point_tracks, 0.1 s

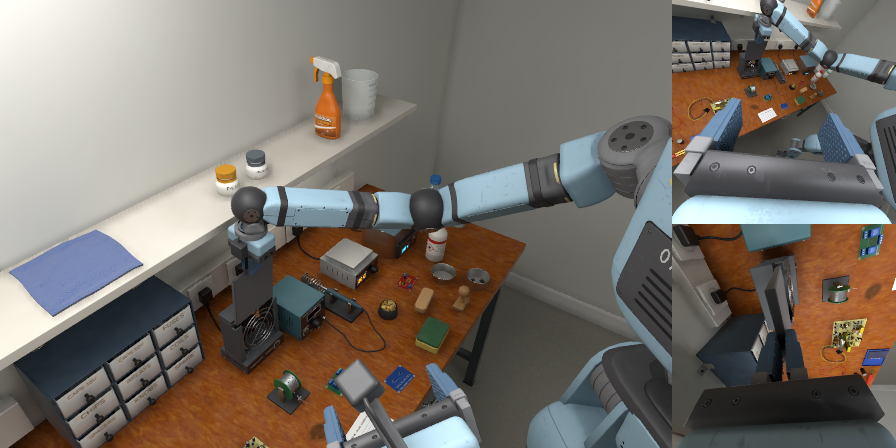R -190 94 1068, -8 77 64, 80 43 -42, 9. L 49 173 438, -17 -22 96, 93 -36 8, 94. Camera 1027, 1 -81 -58
0: (249.9, 223.9, 0.991)
1: (247.2, 261.1, 1.074)
2: (256.3, 267.0, 1.062)
10: (435.8, 510.9, 0.322)
11: (443.1, 383.9, 0.443)
12: (331.1, 431.5, 0.433)

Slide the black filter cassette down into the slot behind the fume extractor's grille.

0: (249.2, 228.1, 1.000)
1: (248.3, 266.0, 1.081)
2: (254.6, 270.0, 1.072)
10: (435.9, 511.2, 0.322)
11: (443.1, 384.1, 0.443)
12: (331.0, 431.8, 0.433)
